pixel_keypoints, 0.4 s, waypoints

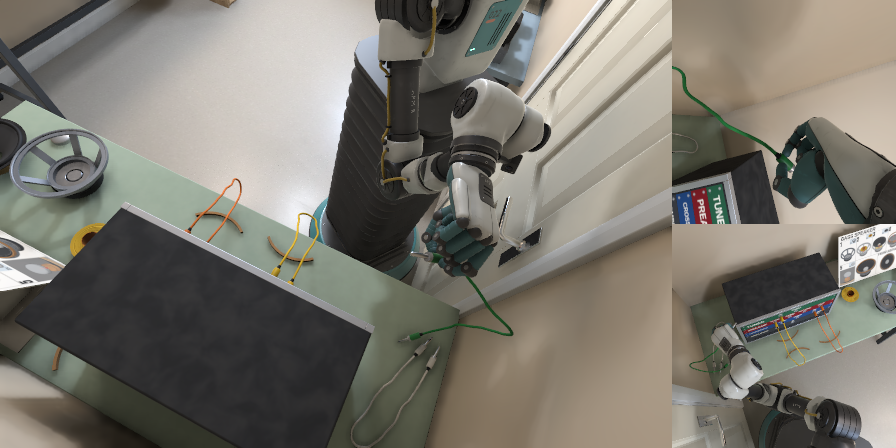R 138 56 464, -57 72 40, 30 63 -71, 3, tips 17 33 108, 19 57 107, 7 45 62, -10 44 55, -22 43 50. Base. Camera 1632, 12 -46 -88

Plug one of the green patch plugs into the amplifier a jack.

R633496689576555694582568714t500513494i502488491m500500500r500499501l501499501 B500500500
